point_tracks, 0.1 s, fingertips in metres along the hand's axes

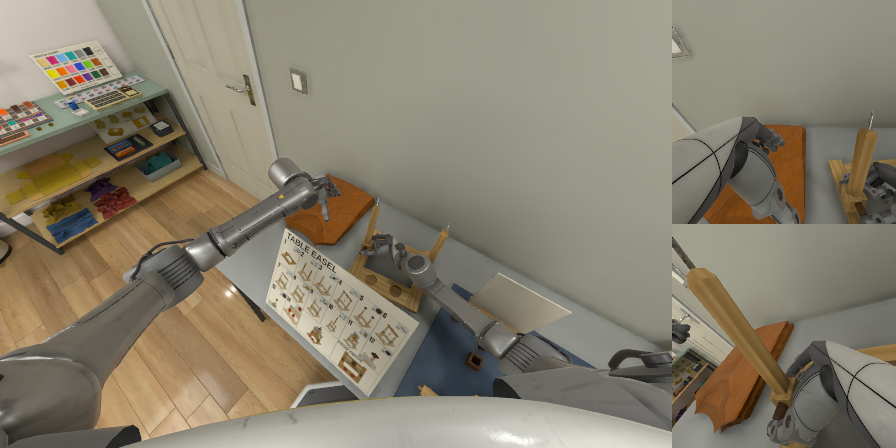R 110 78 911, -86 7 50, 38 -56 74, 36, tips 13 15 134, 17 86 136, 7 49 68, -11 47 60. L -12 -64 828, 38 68 62, -20 72 -67, 104, tips 9 10 133, 25 -112 135, 6 -113 135, -11 -113 131. Base. Camera 825, 0 -62 -79
0: (397.1, 243.0, 0.851)
1: (362.6, 248.9, 0.890)
2: (367.0, 239.5, 0.932)
3 thumb: (0.013, 0.015, 0.134)
4 index: (0.017, 0.086, 0.136)
5 middle: (0.007, 0.049, 0.068)
6 ring: (-0.011, 0.047, 0.060)
10: (316.0, 175.3, 0.753)
11: (327.4, 217.0, 0.787)
12: (335.1, 192.2, 0.869)
13 thumb: (0.009, 0.010, 0.133)
14 index: (0.025, -0.112, 0.135)
15 middle: (0.006, -0.113, 0.135)
16 ring: (-0.011, -0.113, 0.131)
base: (0.000, 0.000, 0.000)

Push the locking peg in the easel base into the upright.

0: (402.5, 242.9, 0.842)
1: (367.4, 249.2, 0.880)
2: (371.8, 239.2, 0.923)
3 thumb: (0.012, 0.012, 0.134)
4 index: (0.017, 0.088, 0.136)
5 middle: (0.007, 0.048, 0.068)
6 ring: (-0.011, 0.046, 0.060)
10: (316.0, 175.3, 0.753)
11: (327.4, 216.9, 0.787)
12: (335.1, 192.2, 0.869)
